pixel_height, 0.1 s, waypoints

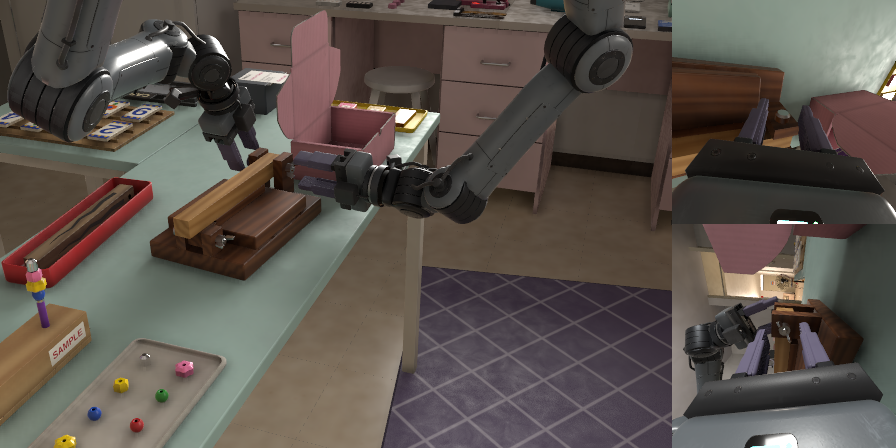R -59 539 1217, -90 0 44, 11 97 23, 44. L -172 524 1263, 18 90 38, 40 -43 81, 44. Base. Camera 624, -1 47 88, 100 1 0

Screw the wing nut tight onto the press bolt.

R327168098500500500500 L232131148500500500500 B500500500
